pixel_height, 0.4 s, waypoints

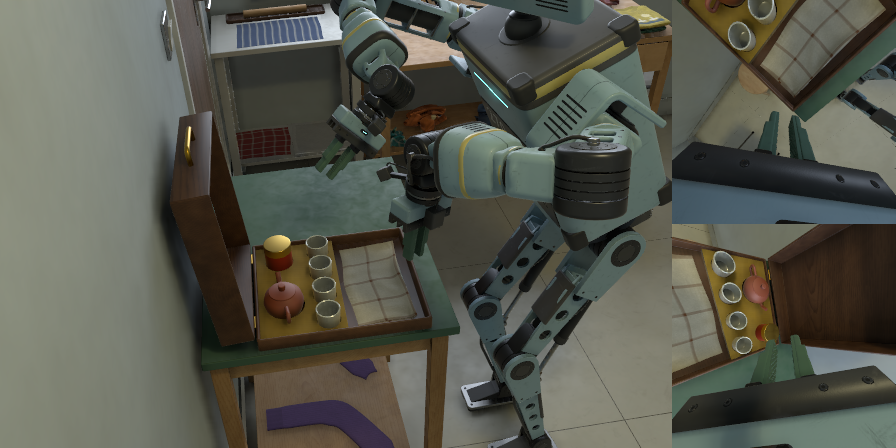R -61 738 1163, -66 68 -31, -67 -72 -16, 21. L 99 812 982, -13 99 -5, 78 13 61, 16. Base. Camera 998, -3 60 80, 100 6 0

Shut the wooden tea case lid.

R285144335488492524500 L411260201503473495544
